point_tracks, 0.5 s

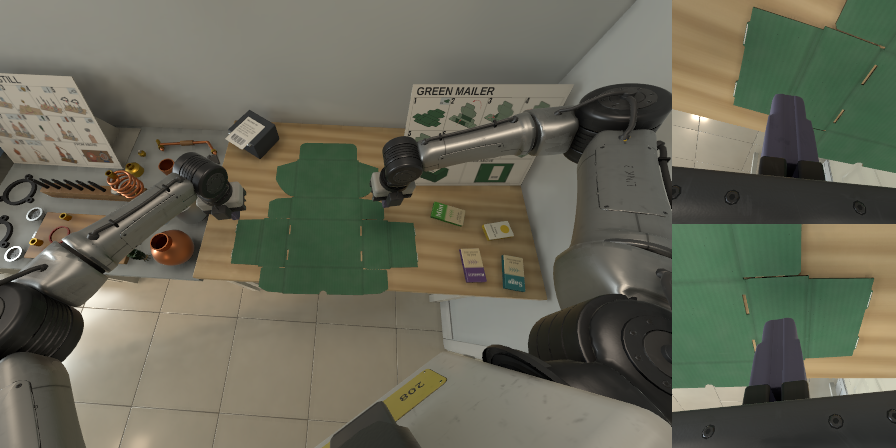R 134 -66 667, 0 36 93, 99 -11 4, 0. L -267 -33 654, 1 37 93, 99 -11 4, 0. Base. Head -31 69. Camera 1515, 0 -36 -93
0: (394.9, 174.3, 0.555)
1: (381.2, 199.0, 0.666)
2: (388.5, 198.2, 0.667)
10: (212.7, 187.9, 0.542)
11: (237.6, 210.2, 0.654)
12: (230.0, 211.1, 0.653)
base: (0.000, 0.000, 0.000)
head: (-0.548, 1.201)

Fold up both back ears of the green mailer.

0: (400.9, 190.3, 0.655)
1: (388.1, 209.2, 0.766)
2: (394.6, 209.2, 0.766)
10: (245.0, 187.5, 0.655)
11: (261.4, 206.6, 0.767)
12: (254.9, 206.6, 0.767)
